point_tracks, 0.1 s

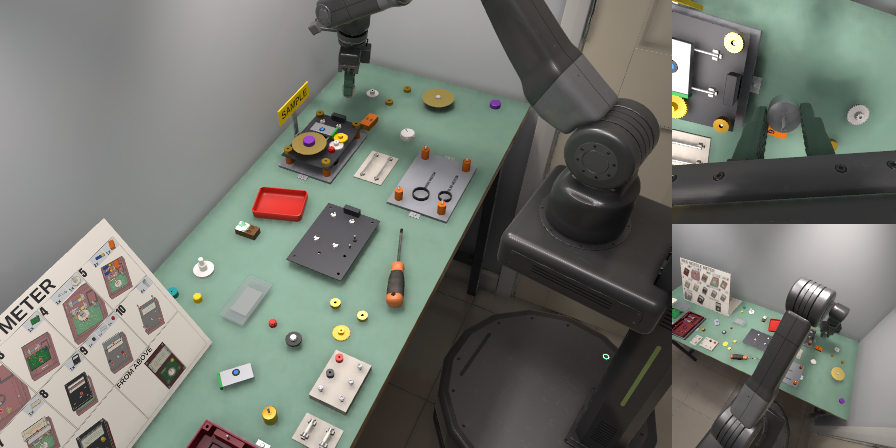R 32 -335 1469, -3 67 74, 14 -73 67, 30. Base. Camera 947, -5 -68 -73
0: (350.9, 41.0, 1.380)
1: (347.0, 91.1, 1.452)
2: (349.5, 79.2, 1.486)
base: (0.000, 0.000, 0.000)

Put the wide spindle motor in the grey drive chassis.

0: (363.1, 51.9, 1.342)
1: (358.8, 102.2, 1.416)
2: (360.8, 91.2, 1.446)
